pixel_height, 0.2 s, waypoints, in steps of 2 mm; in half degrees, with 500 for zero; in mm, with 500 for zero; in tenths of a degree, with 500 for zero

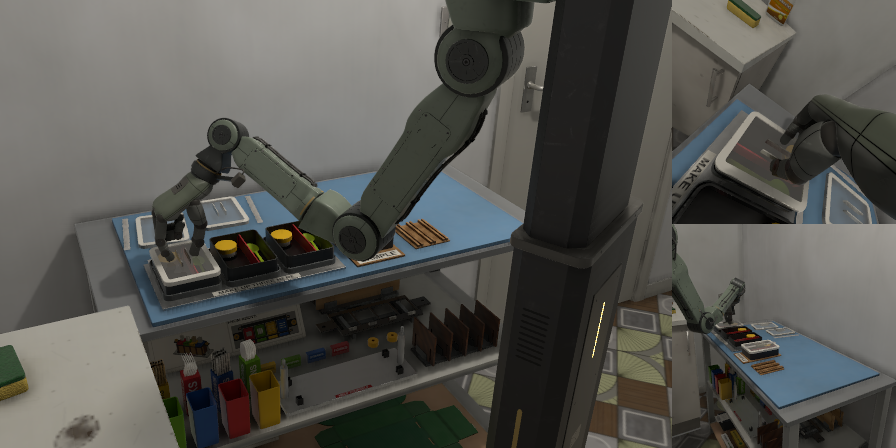R -321 696 1257, 0 100 0, -91 0 -41, 17, tips 19 31 149, 20 81 150, 8 52 87, -13 48 79. Base. Camera 1599, 0 45 89, 100 -1 0

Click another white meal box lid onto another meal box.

R180248455500500500499t500500500i500500500m500500501r500500501
